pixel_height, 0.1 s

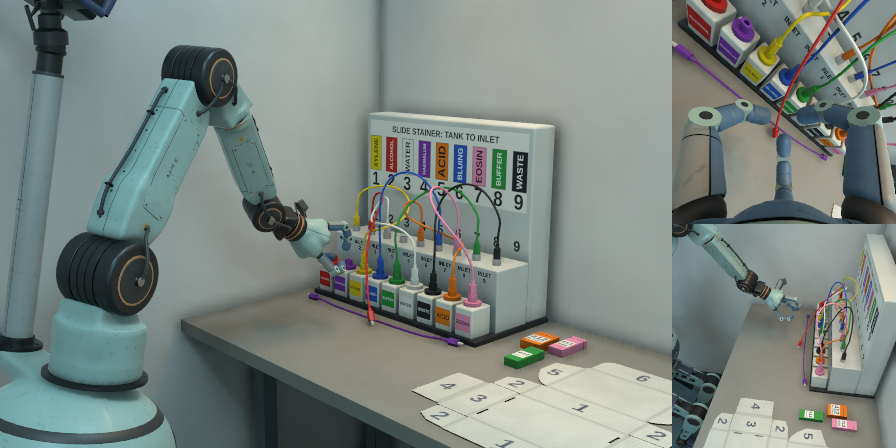R 11 463 1810, 63 55 55, 75 -22 -63, 32, tips 0 -24 132, 21 12 133, -21 12 132. Base. Camera 610, 0 21 98, 100 0 0

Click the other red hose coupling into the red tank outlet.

R352270122482493508500t500500500i500500500m500500500 B500500500
